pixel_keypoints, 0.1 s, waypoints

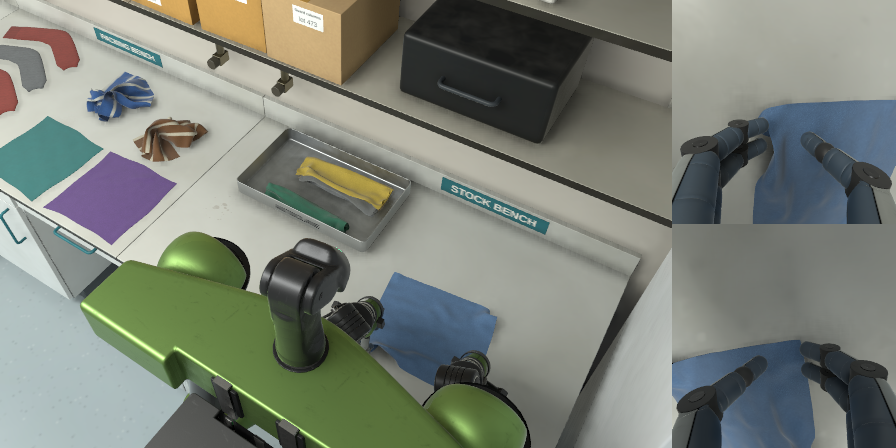R 301 371 1497, 11 49 86, -57 75 -35, 32, tips 0 -25 146, 12 24 147, -12 24 147. L 83 267 1587, 11 50 86, 48 -79 39, 32, tips 0 25 145, 12 -24 147, -12 -24 147. Base. Camera 1437, -1 -64 -77

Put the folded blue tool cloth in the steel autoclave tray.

R635710489639717491625750489t500500500i500500501m500500500 L530627490539639492528671491t500500500i500499500m500500500 B500499500
